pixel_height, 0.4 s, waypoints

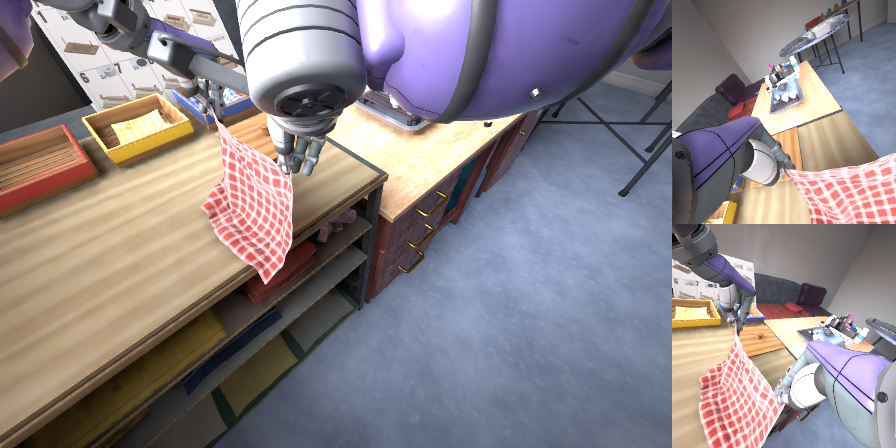R -64 241 306, -25 97 7, 17 -3 98, 0, tips 12 45 124, 21 48 125, 4 51 127, -13 47 122. L -196 242 442, 7 100 -1, -50 2 -86, 0, tips 13 -53 120, 23 -49 125, 3 -53 128, -13 -47 122. Base. Head 0 50. Camera 433, 0 77 64, 100 0 0

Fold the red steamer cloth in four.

R303164174497499500500t509540474i497476487m501484491r500501500 L231114172498501502500t507472481i495525486m503518490r500499500 B500500500 E500500
